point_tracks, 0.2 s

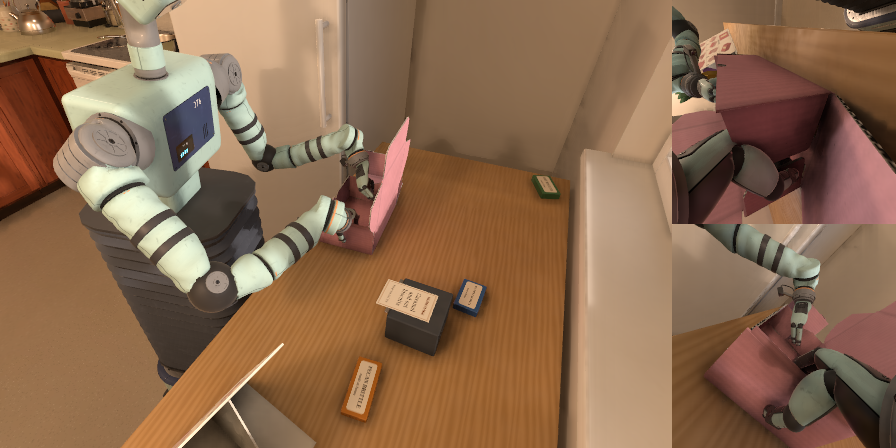R 30 26 1033, 10 66 74, 45 -69 56, 30, tips 13 19 103, 18 60 104, 3 63 104. L 132 -86 1189, 71 61 36, 25 -69 68, 0, tips 15 -33 101, 17 -43 102, 4 -45 102. Base. Camera 1497, -2 -77 -63
0: (342.4, 201.5, 0.944)
1: (342.1, 239.4, 1.019)
2: (350.1, 226.3, 1.047)
3: (0.013, 0.019, 0.103)
4: (0.018, 0.060, 0.104)
5: (0.003, 0.063, 0.104)
10: (350.7, 170.3, 1.145)
11: (377.9, 193.5, 1.196)
12: (376.8, 197.6, 1.182)
13: (0.015, -0.033, 0.101)
14: (0.017, -0.043, 0.102)
15: (0.004, -0.045, 0.102)
base: (0.000, 0.000, 0.000)

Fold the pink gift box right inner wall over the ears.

0: (342.7, 202.2, 0.947)
1: (343.4, 238.0, 1.026)
2: (348.5, 229.8, 1.044)
3: (0.014, 0.031, 0.101)
4: (0.018, 0.054, 0.104)
5: (0.003, 0.060, 0.104)
10: (351.0, 172.0, 1.149)
11: (378.4, 194.9, 1.198)
12: (377.4, 199.0, 1.185)
13: (0.018, -0.050, 0.093)
14: (0.016, -0.030, 0.095)
15: (0.004, -0.043, 0.101)
